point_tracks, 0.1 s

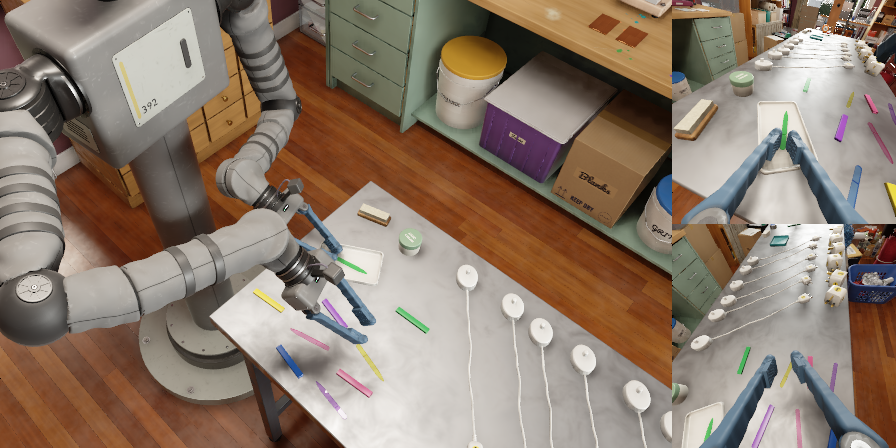R 45 183 1037, 64 65 40, -40 74 -55, 22. L -7 62 1256, 77 62 16, -47 71 -52, 8. Camera 1072, 0 -59 -80
0: (315.6, 285.6, 0.989)
1: (364.8, 317.1, 1.049)
2: (355.8, 337.0, 1.026)
10: (287.8, 216.9, 1.237)
11: (328.5, 256.8, 1.249)
12: (334.6, 247.2, 1.264)

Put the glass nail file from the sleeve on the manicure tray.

0: (314.9, 286.0, 0.988)
1: (364.2, 317.5, 1.048)
2: (355.2, 337.4, 1.025)
10: (287.8, 217.0, 1.237)
11: (328.6, 256.7, 1.249)
12: (334.5, 247.4, 1.263)
